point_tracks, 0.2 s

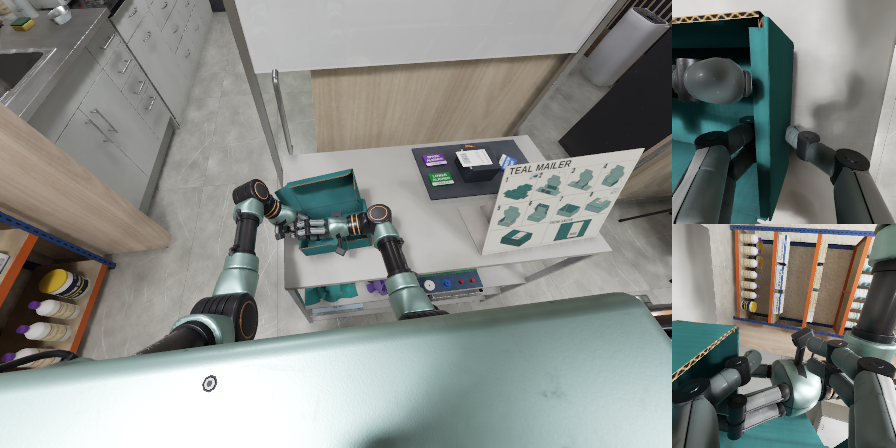R -107 31 709, -97 17 15, -19 -31 -93, 44, tips 0 -31 145, 12 30 146, -12 30 146. L -107 23 816, 49 42 76, -87 26 41, 4, tips 0 9 144, 12 -13 145, -12 -12 146. Base. Head -7 60. Camera 754, 0 -49 -87
0: (338.3, 226.6, 0.691)
1: (301.7, 236.5, 0.738)
2: (294.4, 230.6, 0.679)
3: (0.000, -0.031, 0.145)
4: (0.012, 0.030, 0.146)
5: (-0.012, 0.030, 0.146)
10: (279.3, 213.9, 0.725)
11: (300.1, 230.8, 0.821)
12: (305.9, 229.0, 0.811)
13: (0.000, 0.009, 0.144)
14: (0.012, -0.013, 0.145)
15: (-0.012, -0.012, 0.146)
base: (0.000, 0.000, 0.000)
head: (-0.121, 1.052)

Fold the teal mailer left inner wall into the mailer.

0: (338.5, 226.6, 0.691)
1: (301.9, 236.5, 0.739)
2: (294.5, 230.5, 0.679)
10: (278.9, 214.2, 0.724)
11: (300.2, 230.9, 0.820)
12: (305.2, 229.4, 0.811)
13: (0.000, -0.007, 0.136)
14: (0.012, 0.003, 0.138)
15: (-0.012, 0.008, 0.136)
